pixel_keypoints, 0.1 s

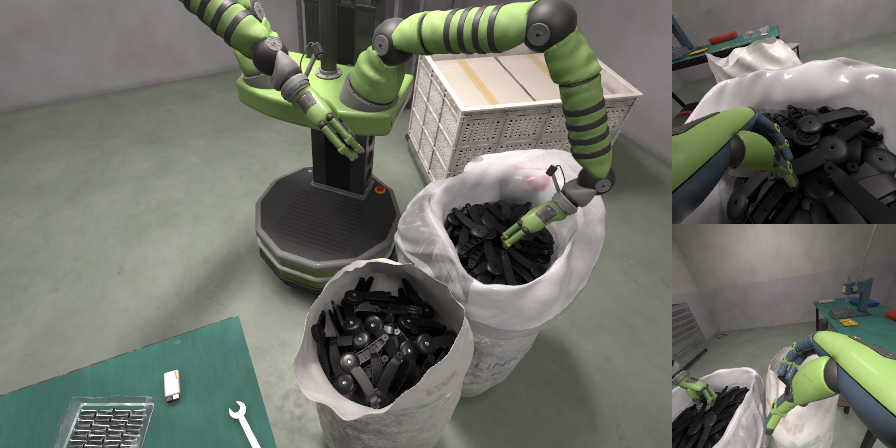R 37 -178 918, 65 52 55, 15 62 -77, 61, tips 15 3 146, 23 78 144, 6 79 144. L 487 36 1151, -15 47 87, 81 -44 38, 20, tips 15 -26 147, 23 -60 143, 6 -60 143. Camera 1520, 0 -69 -73

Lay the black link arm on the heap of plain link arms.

R479323500512364503519392497t501500499i500499500m500501500 L699488503677517500672523505t502481499i499511496m500507497
